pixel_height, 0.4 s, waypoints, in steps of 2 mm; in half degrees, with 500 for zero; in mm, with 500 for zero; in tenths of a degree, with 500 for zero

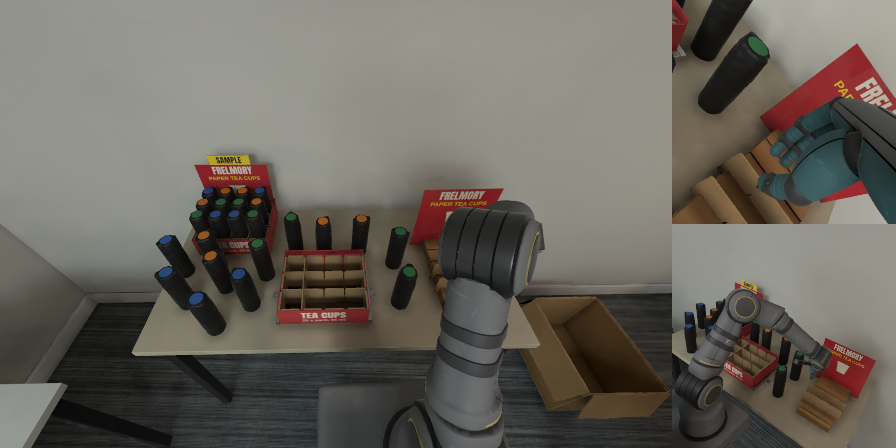R 331 592 459, -1 100 0, -26 0 96, 17, tips 12 24 105, 17 54 105, 3 54 105. Base. Camera 1542, 0 71 70, 100 0 0

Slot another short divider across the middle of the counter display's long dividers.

R473269441500526499501t500501500i500499500m500500500 B500500500
